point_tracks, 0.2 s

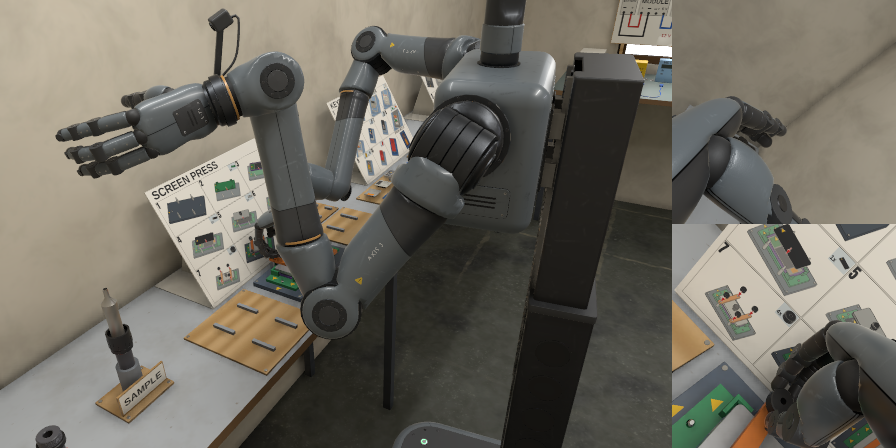R -153 68 1298, 3 88 47, -96 -11 27, 18, tips 16 29 123, 25 64 124, 6 63 124, -13 42 57. L -294 -130 665, -93 2 36, 28 -60 75, 96, tips 17 13 122, 29 -106 123, 6 -107 125, -18 -107 121. Base. Camera 1545, -3 -88 -48
0: (268.6, 207.2, 1.241)
1: (280.1, 251.7, 1.293)
2: (266.0, 249.8, 1.303)
3: (0.016, 0.029, 0.123)
4: (0.025, 0.064, 0.124)
5: (0.006, 0.063, 0.124)
6: (-0.013, 0.042, 0.057)
10: (180.8, 110.9, 0.621)
11: (128.5, 100.5, 0.708)
12: (72.6, 142.8, 0.621)
13: (0.017, 0.013, 0.122)
14: (0.029, -0.106, 0.123)
15: (0.006, -0.107, 0.125)
16: (-0.018, -0.107, 0.121)
base: (0.000, 0.000, 0.000)

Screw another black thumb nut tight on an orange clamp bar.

0: (268.3, 206.9, 1.240)
1: (275.3, 252.0, 1.291)
2: (269.6, 248.6, 1.305)
3: (0.020, 0.048, 0.118)
4: (0.024, 0.057, 0.122)
5: (0.006, 0.057, 0.122)
6: (-0.013, 0.043, 0.056)
10: (179.9, 111.4, 0.621)
11: (127.9, 101.0, 0.708)
12: (71.8, 143.3, 0.622)
base: (0.000, 0.000, 0.001)
